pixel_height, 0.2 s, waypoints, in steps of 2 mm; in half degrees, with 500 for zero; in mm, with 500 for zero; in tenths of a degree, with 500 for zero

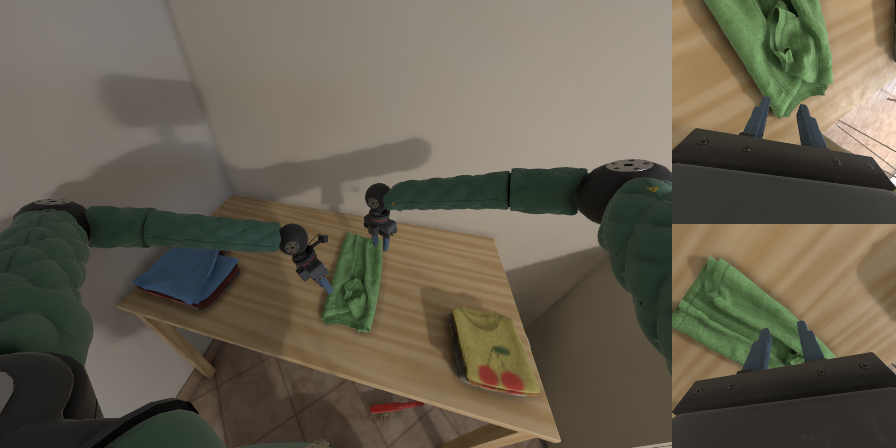R 166 637 606, 14 99 -8, 67 -15 -73, 37. L -34 650 437, 42 90 -12, 54 -35 -77, 38. Base. Camera 1555, 0 66 75, 100 0 0

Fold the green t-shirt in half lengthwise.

R382249463506514508503 L321286455506513500500 B500500500
